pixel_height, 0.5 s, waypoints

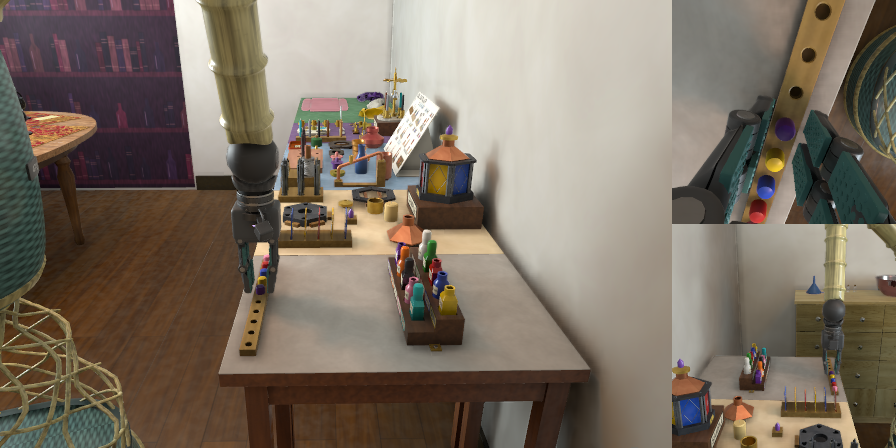R -140 450 800, -1 100 0, -100 -1 -2, 28. Camera 494, 0 39 92, 100 0 0

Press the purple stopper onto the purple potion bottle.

R260280039501500500500
